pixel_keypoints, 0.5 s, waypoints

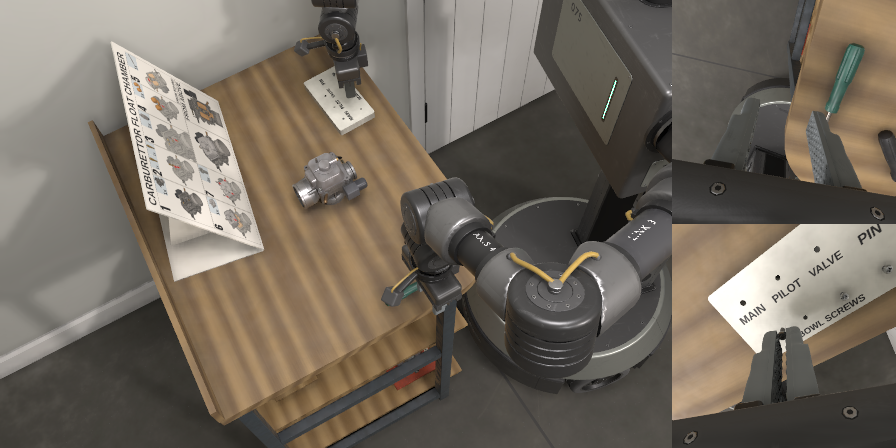R 30 -292 1479, 12 49 87, -15 -85 50, 6. L 164 125 1179, 12 49 86, -46 -74 49, 40. Base. Camera 1989, -12 -49 -86

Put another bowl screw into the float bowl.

R490294424502356431493350427 L593562500584587500602628500
